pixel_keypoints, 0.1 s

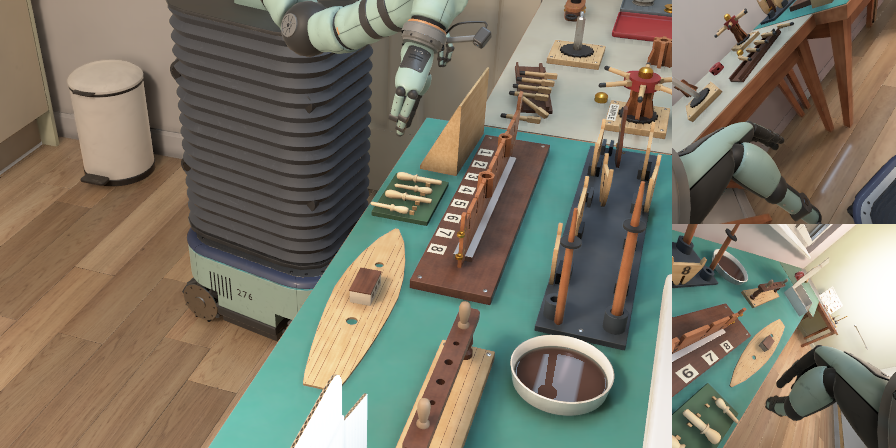R 99 -144 1325, -14 79 59, -39 51 -77, 7, tips 13 25 105, 13 53 105, 5 36 63. L 197 -384 2027, -26 81 53, -79 -49 37, 81, tips 13 10 103, 18 -89 104, 3 -90 105. Base. Camera 764, -1 -84 -54

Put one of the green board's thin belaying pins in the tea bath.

R582252505569355503564366506t500500500i500500500m500500500 L603170500568230500605259500
